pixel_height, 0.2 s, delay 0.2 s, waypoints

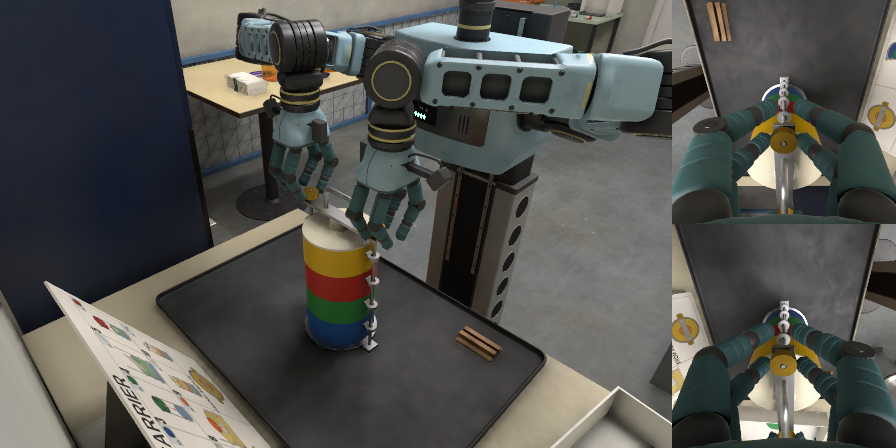R -54 372 688, 0 100 -1, 74 1 67, 13, tips 19 -16 130, 19 14 130, -19 19 131, -19 -20 132. L 69 372 555, 0 100 0, -74 0 -67, 12, tips 19 16 130, 19 -13 129, -19 -20 131, -19 20 131. Base. Camera 629, 0 55 84, 100 0 0

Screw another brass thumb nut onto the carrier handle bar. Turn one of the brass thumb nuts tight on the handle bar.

R313183258500608499516t500492501i500510501m500504500r500498499 L373231257500608500517t500508501i500489502m500496500r500504500 B500500500
